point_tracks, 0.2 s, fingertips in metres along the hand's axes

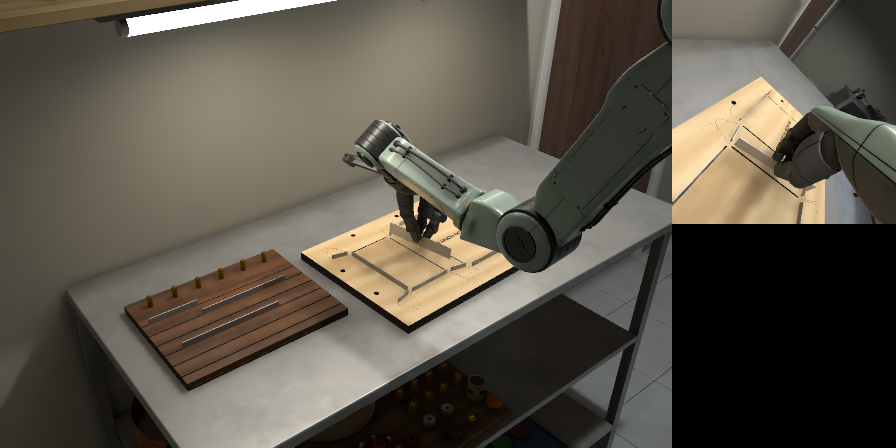R 173 17 1420, 7 90 44, 76 -33 56, 0, tips 19 47 148, 30 63 150, 8 65 149, -13 52 67. Camera 798, -1 -86 -50
0: (418.3, 177.1, 1.367)
1: (415.6, 232.7, 1.414)
2: (422.3, 229.4, 1.425)
3 thumb: (0.019, 0.047, 0.148)
4 index: (0.030, 0.063, 0.150)
5 middle: (0.008, 0.065, 0.149)
6 ring: (-0.013, 0.052, 0.067)

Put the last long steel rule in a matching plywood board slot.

0: (419.2, 178.3, 1.370)
1: (415.6, 234.2, 1.414)
2: (422.4, 231.1, 1.426)
3 thumb: (0.020, 0.057, 0.145)
4 index: (0.029, 0.058, 0.148)
5 middle: (0.007, 0.062, 0.148)
